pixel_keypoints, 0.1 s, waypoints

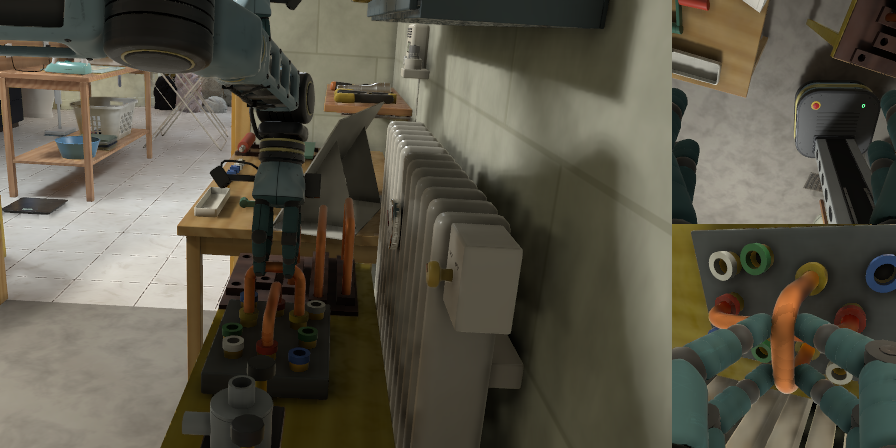R -79 55 842, -5 100 -5, 0 5 100, 9, tips 19 -13 130, 19 13 130, -19 13 130, -19 -12 131. L -158 -295 1194, -6 95 29, 28 30 -91, 112, tips 19 66 131, 19 -66 131, -19 -66 131, -19 66 131. Base. Camera 1119, 6 -95 -30

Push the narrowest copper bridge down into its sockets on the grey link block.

R444425500438562506440562495t500500499i500500501m500501500r500500499 L415157500420264500408256500 B500500500
